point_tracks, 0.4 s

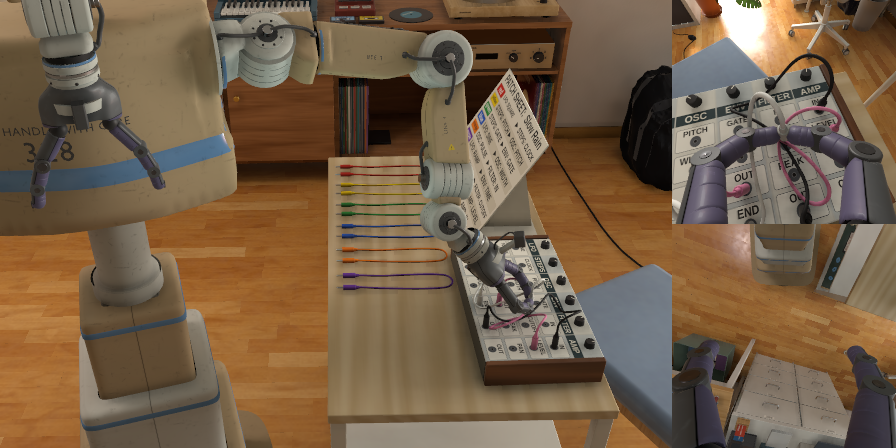R -300 -45 946, 1 82 57, 96 -17 23, 126, tips 0 -74 146, 0 74 147. L 355 142 1352, 73 63 27, -19 56 -81, 5, tips 0 10 130, 0 -11 131. Base. Camera 1732, -2 -82 -57
0: (78.3, 100.5, 0.878)
1: (37.6, 196.8, 0.930)
2: (156.4, 178.2, 0.963)
3: (0.000, -0.074, 0.146)
4: (0.000, 0.074, 0.147)
10: (486.7, 260.4, 1.320)
11: (531.3, 306.0, 1.342)
12: (531.1, 297.2, 1.362)
13: (0.000, 0.010, 0.130)
14: (0.000, -0.011, 0.131)
base: (0.000, 0.000, 0.000)

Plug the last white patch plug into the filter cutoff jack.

0: (78.1, 100.3, 0.879)
1: (37.4, 196.5, 0.930)
2: (156.2, 178.0, 0.963)
10: (486.3, 261.9, 1.323)
11: (530.7, 306.6, 1.347)
12: (530.5, 299.5, 1.363)
13: (0.000, 0.001, 0.124)
14: (0.000, 0.005, 0.121)
